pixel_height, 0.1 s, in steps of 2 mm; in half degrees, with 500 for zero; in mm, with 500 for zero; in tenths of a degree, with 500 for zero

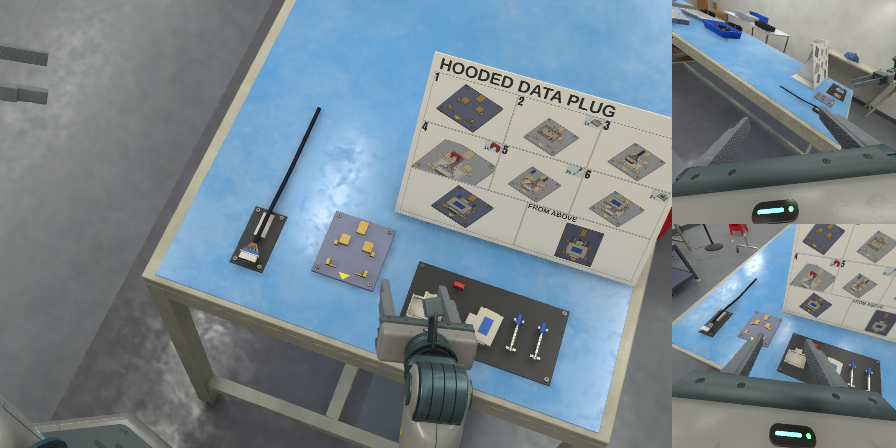R 122 1215 515, -3 63 78, 99 13 -7, 76. L -476 1165 875, 92 38 8, 25 -43 -87, 128. Base. Camera 2102, 0 89 46, 100 -1 0

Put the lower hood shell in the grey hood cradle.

R431290419483520493500 L039075468500500500500 B500500500
